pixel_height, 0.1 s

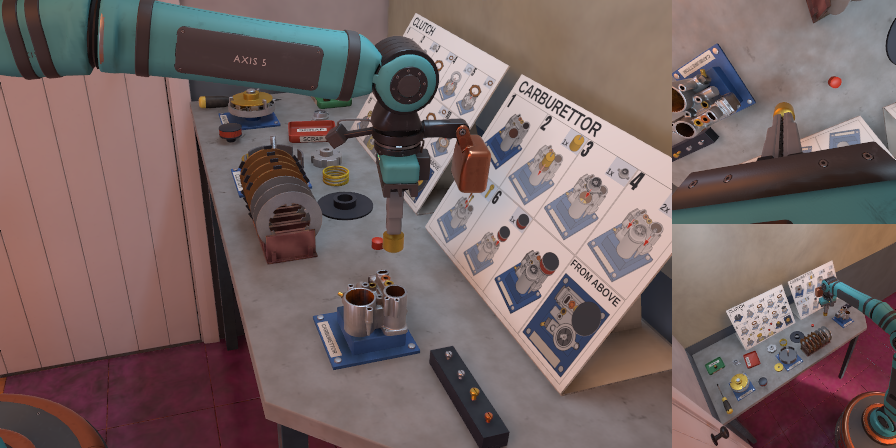R 83 477 826, 0 100 1, -4 -1 100, 2. Camera 581, 0 50 87, 100 0 0

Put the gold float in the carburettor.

R382223135500500500498
